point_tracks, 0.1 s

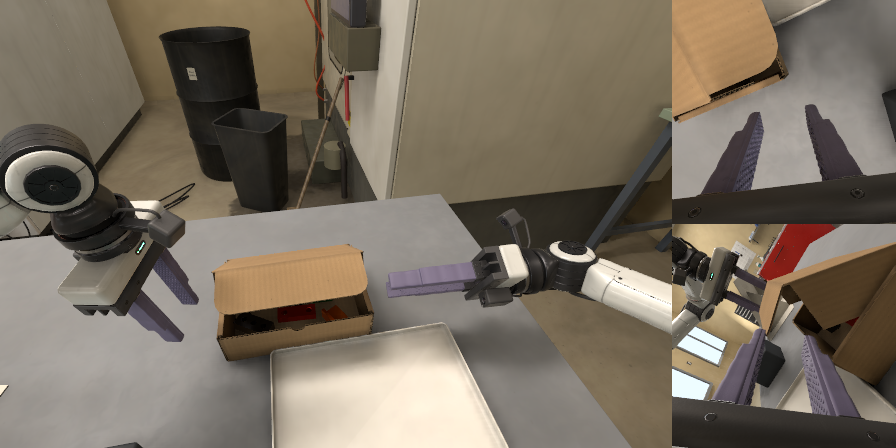R 91 93 487, -99 12 2, 7 43 90, 40. L -224 131 461, 9 69 71, -7 72 -69, 46. Base. Head -10 40. Camera 535, 0 -77 -64
0: (474.0, 275.4, 0.485)
1: (396.9, 278.9, 0.460)
2: (393.1, 289.0, 0.515)
10: (134.5, 263.9, 0.375)
11: (169.3, 336.5, 0.438)
12: (188.0, 294.2, 0.484)
base: (0.000, 0.000, 0.000)
head: (-0.175, 0.697)

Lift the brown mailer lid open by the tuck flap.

0: (472.0, 282.6, 0.490)
1: (398.7, 276.2, 0.457)
2: (390.7, 291.8, 0.507)
10: (134.5, 264.1, 0.375)
11: (169.3, 336.6, 0.438)
12: (188.0, 294.3, 0.484)
head: (-0.174, 0.695)
